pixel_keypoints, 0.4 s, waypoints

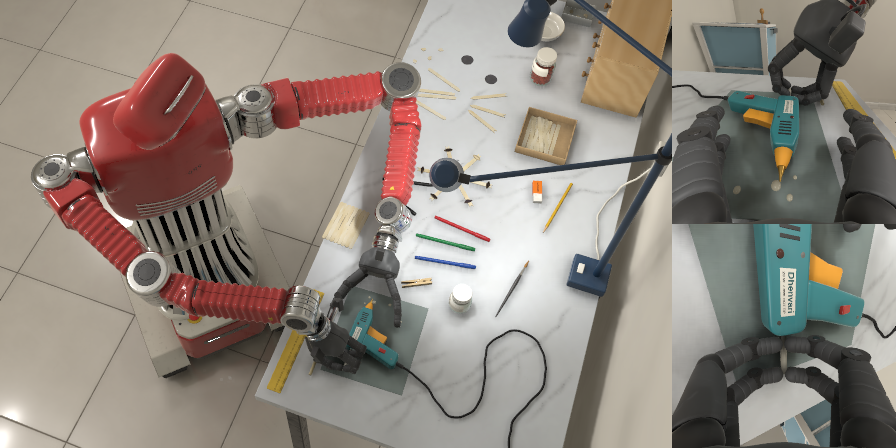R 26 309 1849, 42 58 70, 84 6 -55, 1, tips 18 -9 131, 18 9 131, -18 9 130, -18 -9 131. L 69 201 1886, -28 93 -23, -96 -25 15, 126, tips 18 74 146, 18 -75 147, -18 -74 147, -18 74 146. Camera 1767, -1 -50 -86

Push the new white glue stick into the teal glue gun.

R487671497506709498514710498t500518485i500472476m500472477r500529472 L552517499512580497565601499t500485500i500514500m500513500r500487500
